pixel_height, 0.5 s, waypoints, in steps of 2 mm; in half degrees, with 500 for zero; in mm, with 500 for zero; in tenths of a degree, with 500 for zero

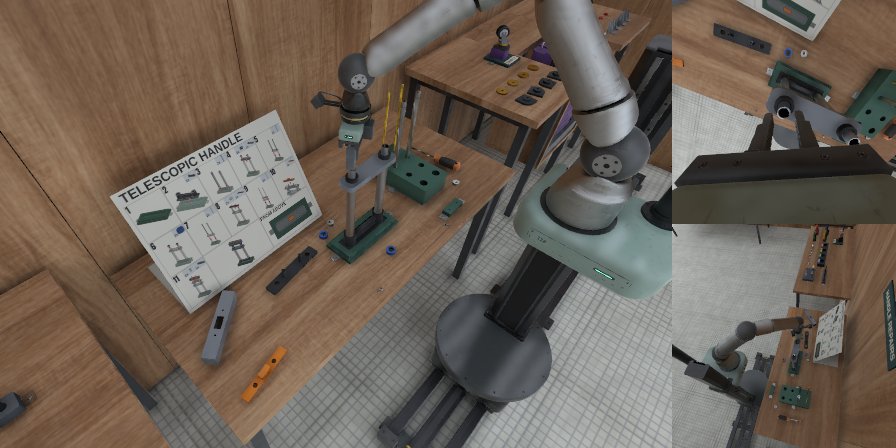R 42 619 772, 0 100 0, 24 0 97, 28. Base. Camera 1633, 0 74 67, 100 0 0

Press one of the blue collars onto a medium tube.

R352153517
